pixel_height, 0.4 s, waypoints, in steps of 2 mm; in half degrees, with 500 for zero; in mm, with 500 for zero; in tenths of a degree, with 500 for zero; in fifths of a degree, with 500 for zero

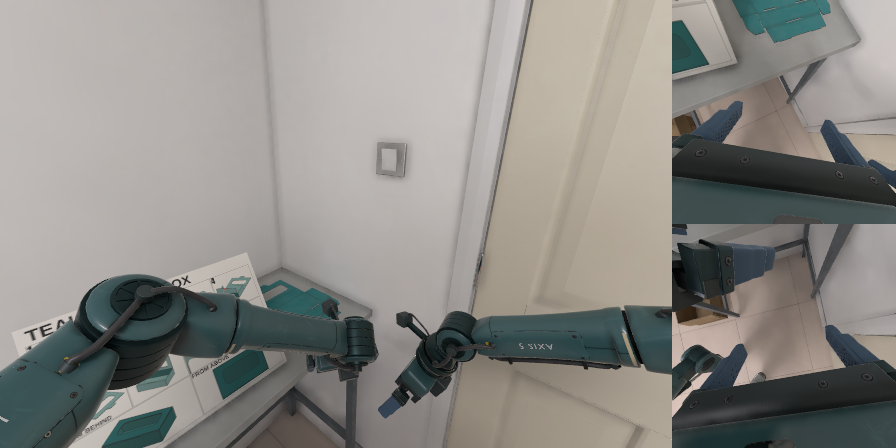R 133 517 432, -33 90 28, 65 1 76, 110. L 4 493 483, -13 80 59, 98 -1 22, 110. Base. Head -2 20. Camera 1386, 0 34 94, 100 0 0

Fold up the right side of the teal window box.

R400388435 L337360447 B620513517
